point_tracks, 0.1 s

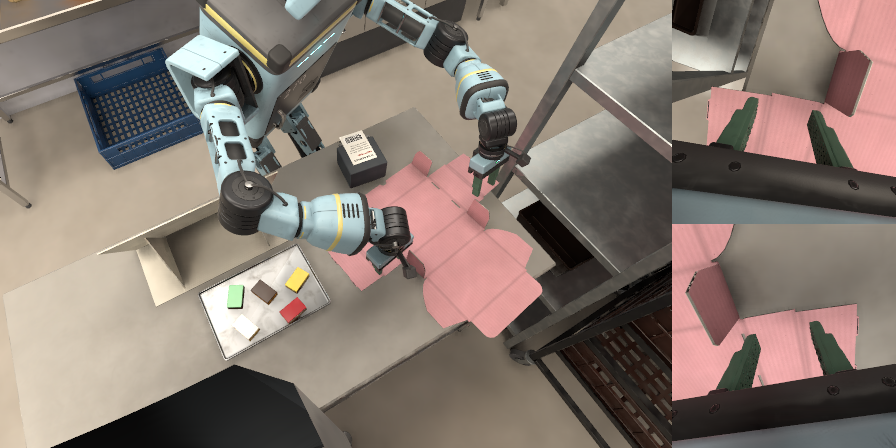R 135 99 1021, 7 44 90, -77 60 -23, 55. L 423 -108 1123, 13 65 75, -79 52 -32, 55. Base. Camera 1010, -2 -47 -88
0: (389.3, 242.8, 0.913)
1: (397.5, 252.1, 1.029)
2: (376.2, 270.1, 1.012)
10: (490.1, 152.0, 1.034)
11: (474.2, 191.6, 1.111)
12: (491.7, 178.8, 1.135)
base: (0.000, 0.000, 0.000)

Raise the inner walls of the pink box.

0: (377.9, 240.2, 0.920)
1: (389.9, 247.1, 1.040)
2: (362.4, 270.4, 1.016)
10: (489.8, 146.3, 1.044)
11: (468.5, 185.9, 1.124)
12: (491.6, 169.7, 1.155)
